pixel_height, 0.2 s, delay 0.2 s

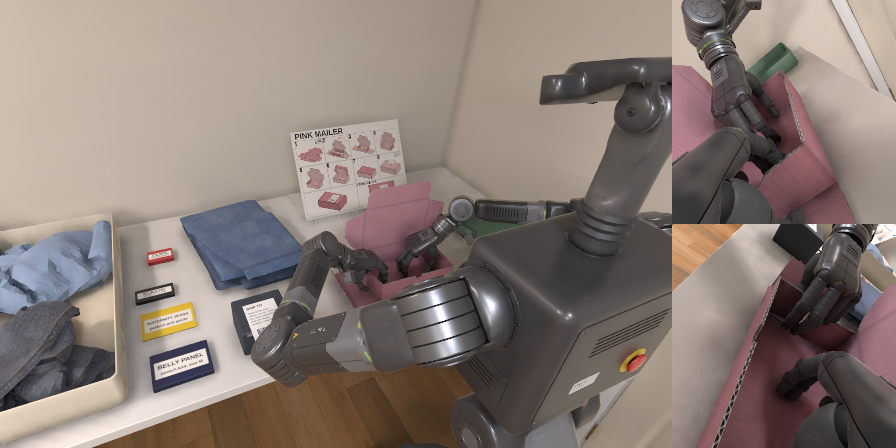R 271 773 897, 0 100 1, -97 0 -22, 59, tips 15 10 124, 24 83 126, 6 85 126, -10 40 66, -22 39 59. L 136 769 824, 24 97 11, -87 26 -43, 30, tips 16 -27 122, 24 -73 125, 7 -72 125, -10 -41 67, -21 -39 61. Base. Camera 791, 3 57 82, 100 -5 0

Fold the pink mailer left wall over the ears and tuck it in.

R416272005500500496506t500500500i499509499m500502501r500500499l500500500 L370285019499500501524t498525502i500501500m501500500r500501503l500500498 B500500500
